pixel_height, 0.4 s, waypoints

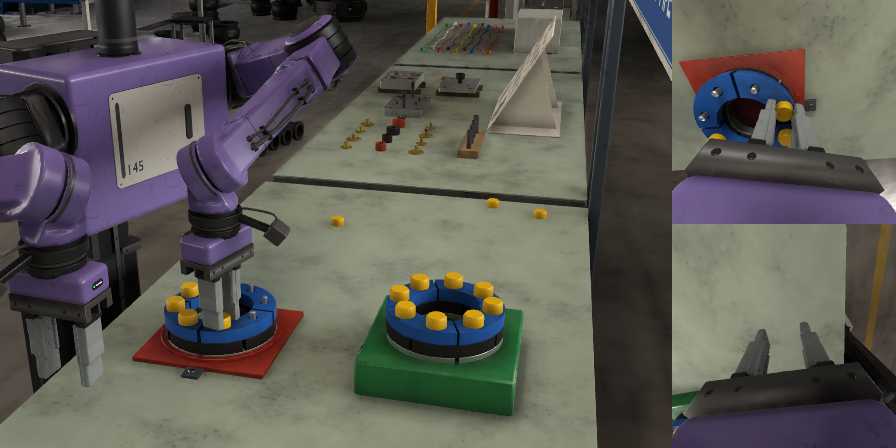R -293 480 804, 0 100 0, -95 0 32, 44. L -156 525 1015, 0 100 0, -51 0 -86, 25. Base. Camera 595, 0 36 93, 100 0 0

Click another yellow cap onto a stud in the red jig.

R069367114 L221322058500500500475 B500500500
